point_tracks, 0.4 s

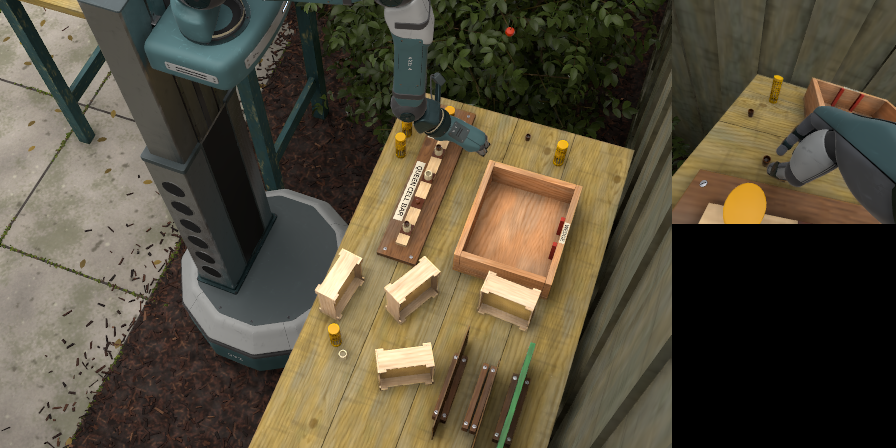R 316 -182 1937, 31 13 94, 81 49 -34, 6, tips 15 32 125, 16 62 126, 6 43 74. Camera 1662, -8 -48 -87
0: (465.3, 130.4, 1.824)
1: (469.3, 140.2, 1.941)
2: (479.2, 145.4, 1.932)
3: (0.015, 0.032, 0.125)
4: (0.016, 0.062, 0.126)
5: (0.006, 0.043, 0.074)

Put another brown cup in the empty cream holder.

0: (466.1, 130.9, 1.829)
1: (470.0, 140.6, 1.946)
2: (480.0, 145.8, 1.937)
